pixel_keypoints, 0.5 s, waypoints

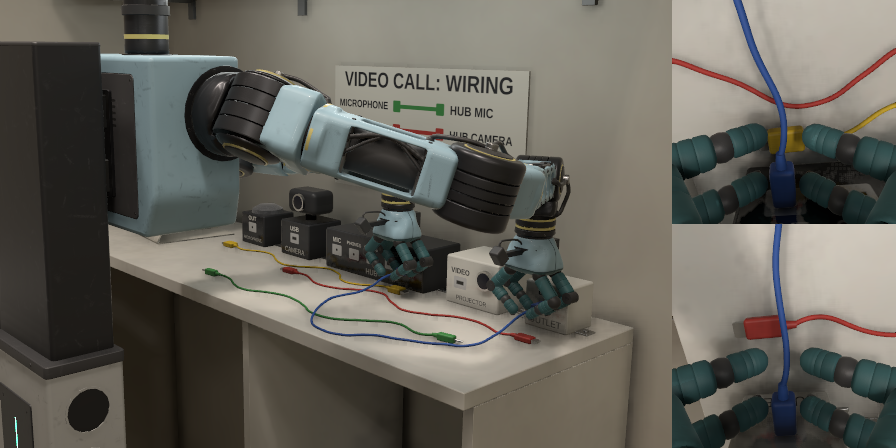R 297 147 1334, -2 98 20, -62 -17 77, 18, tips 19 -17 109, 19 17 109, -19 18 108, -19 -18 108. L 107 103 1557, -1 98 21, -59 -18 79, 20, tips 19 18 109, 19 -18 109, -19 -19 109, -19 18 109. Base. Camera 1297, 0 -98 -20

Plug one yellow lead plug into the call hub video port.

R694518497702638494677626500t500494501i500506501m500505501r500495501 L558475496547569498565578494t500505501i500494500m500495501r500505501
